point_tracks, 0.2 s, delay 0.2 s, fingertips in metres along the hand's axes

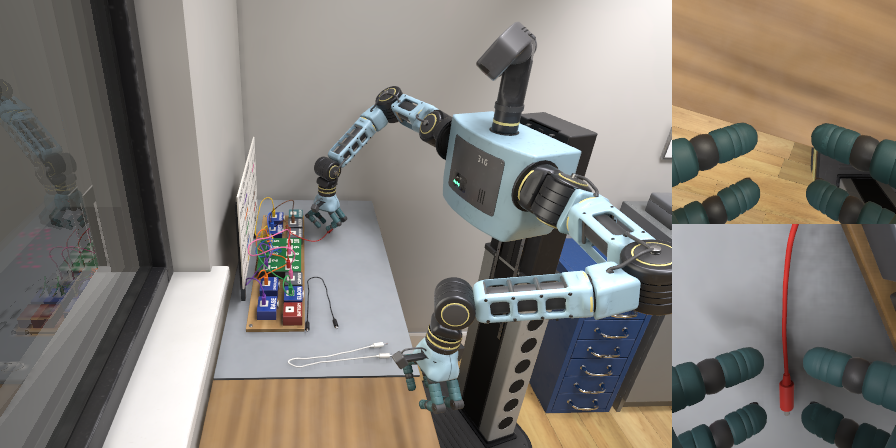R -35 17 1676, -4 88 48, -89 -25 39, 19, tips 19 -18 109, 19 18 109, -19 18 109, -19 -18 109. L 164 327 911, -15 89 44, -36 -46 81, 27, tips 19 22 109, 19 -21 109, -19 -22 109, -19 21 109. Base. Camera 854, 4 -88 -48
0: (325.8, 196.2, 1.618)
1: (329.9, 229.3, 1.668)
2: (319.8, 226.4, 1.683)
3 thumb: (0.019, -0.018, 0.109)
4 index: (0.019, 0.018, 0.109)
5 middle: (-0.019, 0.018, 0.109)
6 ring: (-0.019, -0.018, 0.109)
10: (438.7, 348.9, 0.858)
11: (416.8, 389.6, 0.930)
12: (429.5, 408.5, 0.892)
13 thumb: (0.019, 0.022, 0.109)
14 index: (0.019, -0.021, 0.109)
15 middle: (-0.019, -0.022, 0.109)
16 ring: (-0.019, 0.021, 0.109)
base: (0.000, 0.000, 0.000)

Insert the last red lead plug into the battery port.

0: (324.8, 205.0, 1.635)
1: (328.9, 237.5, 1.685)
2: (318.8, 234.5, 1.701)
10: (438.6, 348.9, 0.858)
11: (416.8, 389.5, 0.930)
12: (429.4, 408.5, 0.892)
